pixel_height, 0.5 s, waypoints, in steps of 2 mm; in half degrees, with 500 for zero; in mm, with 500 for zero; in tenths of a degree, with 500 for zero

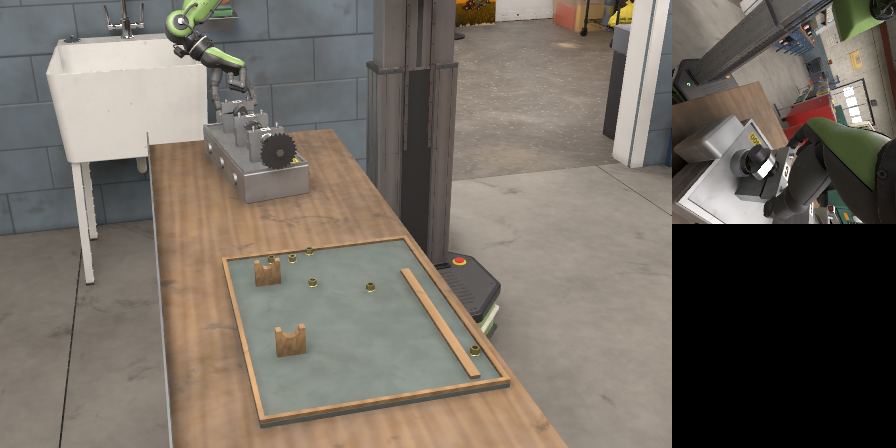R -253 561 1879, 18 87 -47, 94 0 35, 51, tips 15 4 125, 15 94 126, 6 46 63, -10 43 56. Base. Camera 1562, -1 43 90, 100 1 0

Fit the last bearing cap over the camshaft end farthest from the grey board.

R234102500500500500505t500496500i500504500m500500500r500499500 B500500500
